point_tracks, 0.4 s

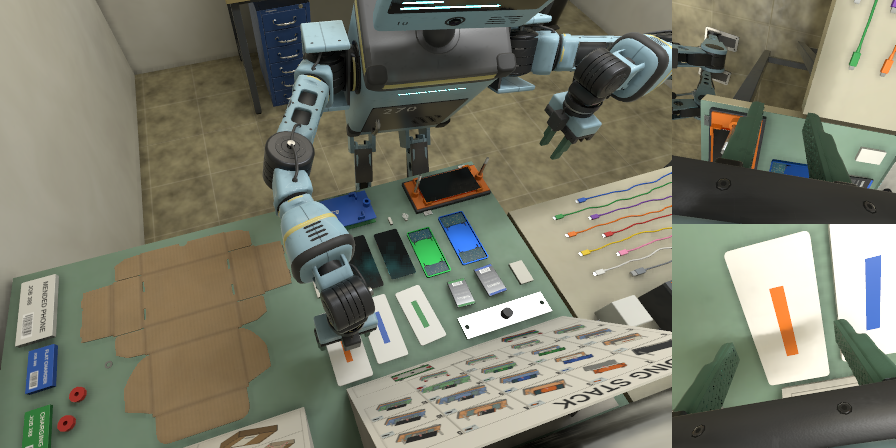R 17 237 807, 0 52 85, 95 -25 16, 86. L 518 -184 929, 0 53 85, 28 82 -51, 36. Base. Camera 867, 0 -52 -85
0: (344.8, 318.6, 0.704)
1: (318.9, 344.2, 0.798)
2: (367.2, 328.9, 0.815)
10: (576.5, 107.5, 0.827)
11: (556.8, 155.0, 0.915)
12: (543.7, 138.3, 0.943)
base: (0.000, 0.000, 0.000)

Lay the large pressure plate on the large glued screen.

0: (344.8, 324.8, 0.735)
1: (321.0, 348.7, 0.830)
2: (366.2, 334.2, 0.846)
10: (576.5, 107.6, 0.827)
11: (556.8, 155.0, 0.915)
12: (543.6, 138.3, 0.943)
